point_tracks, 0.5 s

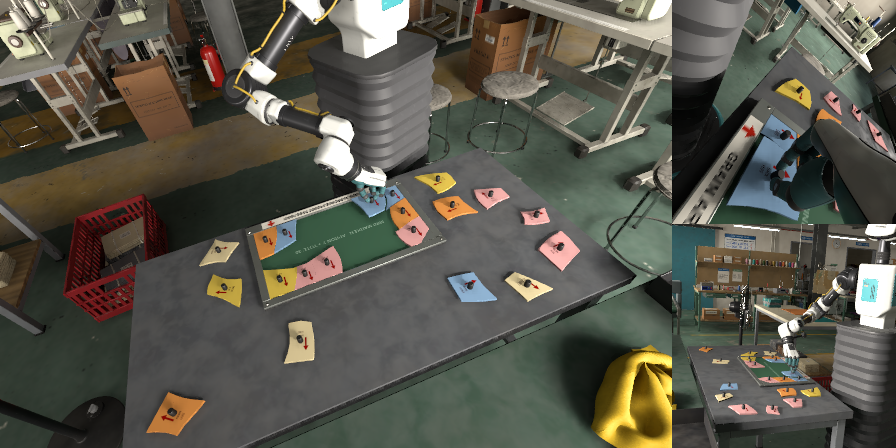R 105 -79 1020, 12 68 72, 93 -32 15, 2, tips 15 34 124, 16 57 126, 6 45 66, -10 42 58, -22 40 53. Base. Camera 737, -13 -68 -72
0: (368.5, 163.3, 0.933)
1: (367.3, 197.3, 1.018)
2: (374.2, 195.0, 1.021)
3: (0.015, 0.034, 0.124)
4: (0.016, 0.057, 0.126)
5: (0.006, 0.045, 0.066)
6: (-0.010, 0.042, 0.058)
7: (-0.022, 0.040, 0.053)
base: (0.000, 0.000, 0.000)

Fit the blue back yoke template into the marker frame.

0: (367.4, 163.9, 0.937)
1: (367.6, 197.4, 1.022)
2: (373.7, 195.2, 1.025)
3: (0.016, 0.041, 0.122)
4: (0.017, 0.049, 0.123)
7: (-0.021, 0.040, 0.053)
